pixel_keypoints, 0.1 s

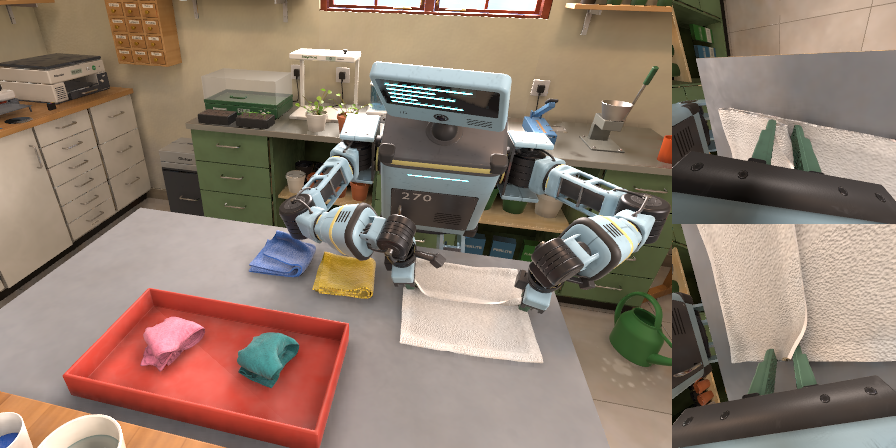R 189 142 1052, 28 56 78, -15 83 -54, 23. L 455 185 989, 9 53 84, -40 79 -46, 23. Base. Camera 1476, 2 -86 -50

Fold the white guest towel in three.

R565544493573567496572593491 L705579494686626492690597497
